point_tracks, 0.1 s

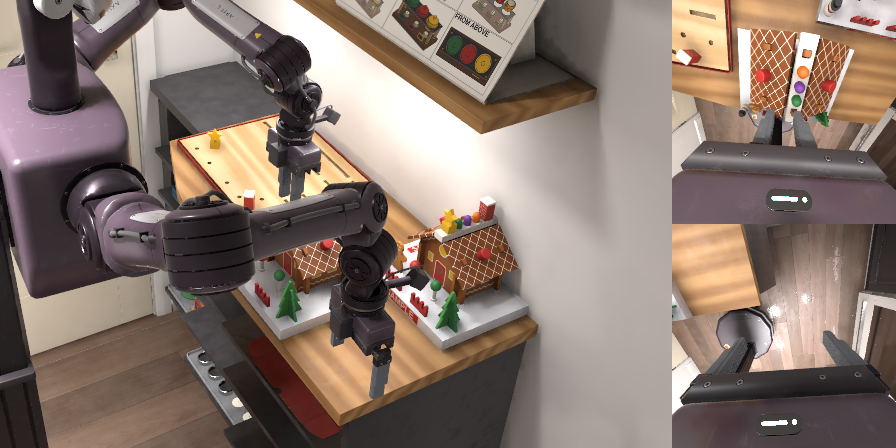R 31 210 1367, -6 80 59, 48 55 -69, 110. L -86 -55 1699, -10 83 55, 59 49 -64, 26. Base. Camera 1169, 6 -80 -59
0: (362.0, 302.7, 1.296)
1: (335.1, 335.0, 1.412)
2: (377.6, 391.2, 1.323)
10: (293.6, 137.6, 1.633)
11: (295.9, 199.8, 1.684)
12: (282.1, 188.0, 1.714)
base: (0.000, 0.000, 0.000)

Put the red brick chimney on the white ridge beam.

0: (361.3, 301.7, 1.297)
1: (334.5, 334.2, 1.413)
2: (376.9, 390.2, 1.323)
10: (282.0, 128.5, 1.661)
11: (286.1, 192.5, 1.703)
12: (266.1, 179.9, 1.737)
